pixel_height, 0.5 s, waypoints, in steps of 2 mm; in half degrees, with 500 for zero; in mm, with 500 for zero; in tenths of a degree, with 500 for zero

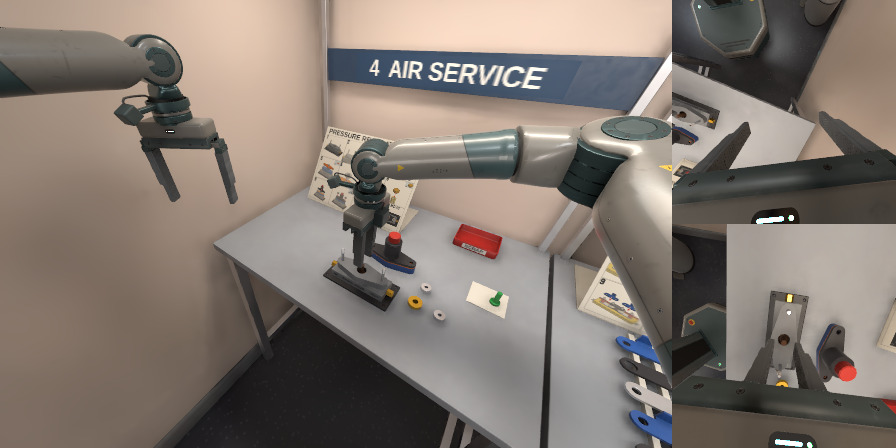R 70 451 456, 0 100 0, 59 0 81, 36. L -304 291 490, 0 100 0, -100 0 7, 128. Base. Camera 1403, 0 60 80, 100 0 0

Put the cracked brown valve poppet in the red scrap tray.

R361265459500500500500 L202195556500500500500 B500500500
